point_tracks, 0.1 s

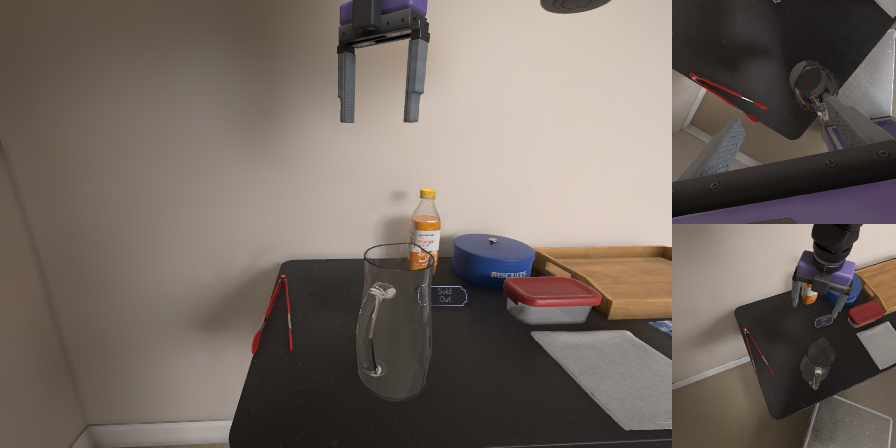R 60 -161 444, -1 95 30, 77 20 -61, 98. Camera 381, 0 -96 -29
0: (380.1, 18.2, 0.408)
1: (344.3, 114.0, 0.480)
2: (413.3, 112.1, 0.408)

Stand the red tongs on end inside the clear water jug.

0: (365.0, 44.8, 0.432)
1: (333.1, 130.9, 0.501)
2: (391.3, 134.6, 0.444)
